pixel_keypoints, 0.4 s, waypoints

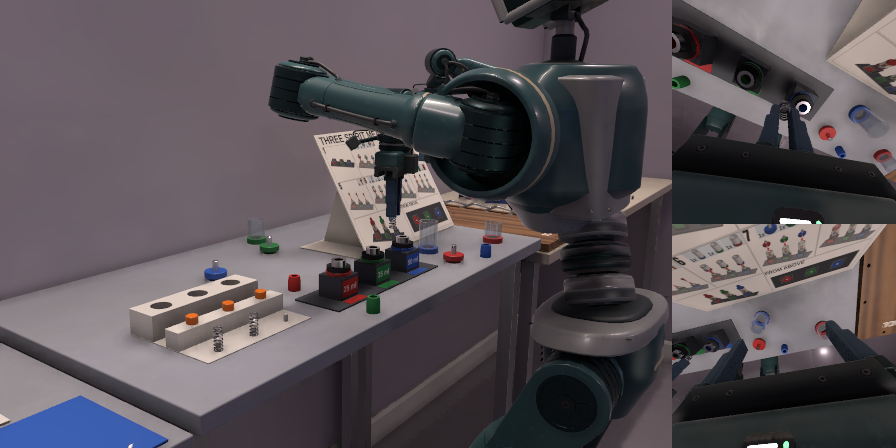R 236 -165 1582, 0 97 22, 61 -18 77, 110. L 115 -28 1351, -1 98 21, 38 -19 90, 14. Base. Camera 406, 0 -98 -22

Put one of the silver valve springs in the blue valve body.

R601316500 L566395523566481519563483528 B500500500
